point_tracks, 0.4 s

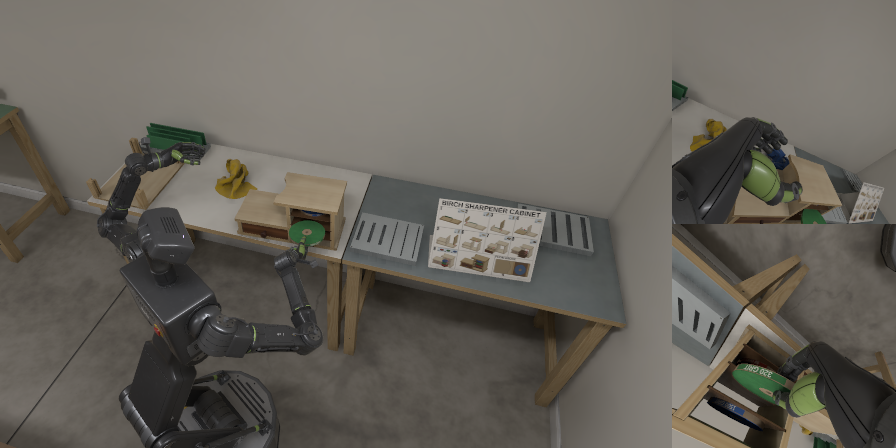R -128 70 1873, 21 -72 66, 1 68 73, 7, tips 14 33 124, 23 55 126, 5 55 124, -10 43 56, -22 42 51. L -516 -257 1739, 96 21 18, -3 72 -69, 60, tips 15 -10 124, 21 -85 126, 4 -84 126, -13 -85 122, -28 -87 109. Base. Camera 1528, 1 -70 -71
0: (295.8, 263.2, 1.793)
1: (303.4, 238.1, 1.863)
2: (303.8, 242.4, 1.883)
3: (0.014, 0.033, 0.124)
4: (0.023, 0.055, 0.126)
5: (0.005, 0.055, 0.124)
6: (-0.010, 0.043, 0.056)
7: (-0.022, 0.042, 0.051)
10: (165.7, 147.4, 1.718)
11: (195.7, 161.8, 1.712)
12: (200.8, 148.6, 1.767)
13: (0.015, -0.010, 0.124)
14: (0.021, -0.085, 0.126)
15: (0.004, -0.084, 0.126)
16: (-0.013, -0.085, 0.122)
17: (-0.028, -0.087, 0.109)
base: (0.000, 0.000, 0.000)

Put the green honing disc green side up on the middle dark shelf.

0: (300.1, 253.8, 1.844)
1: (307.3, 229.6, 1.912)
2: (307.6, 232.7, 1.928)
3: (0.015, 0.053, 0.117)
4: (0.021, 0.045, 0.121)
5: (0.005, 0.045, 0.119)
15: (0.004, -0.085, 0.126)
